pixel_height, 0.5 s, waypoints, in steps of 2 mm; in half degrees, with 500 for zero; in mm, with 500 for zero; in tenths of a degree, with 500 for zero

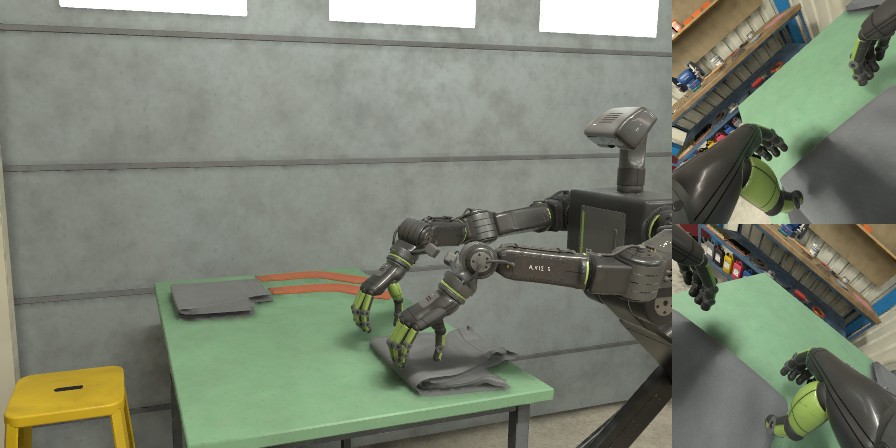R 102 446 1371, 5 100 -6, -92 2 -40, 60, tips 15 10 124, 21 84 125, 4 84 125, -13 85 122, -27 86 109. L 159 446 1173, -1 100 6, 99 0 14, 59, tips 15 -10 124, 21 -84 125, 4 -84 125, -13 -85 122, -27 -86 109. Base. Camera 1329, 0 16 99, 100 0 0

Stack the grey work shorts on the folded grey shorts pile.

R382341421503500494499t500501500i500499500m500499500r500499500l500500500 L417374421501500493499t500500500i500501500m500501500r500501500l500500500 B500500500
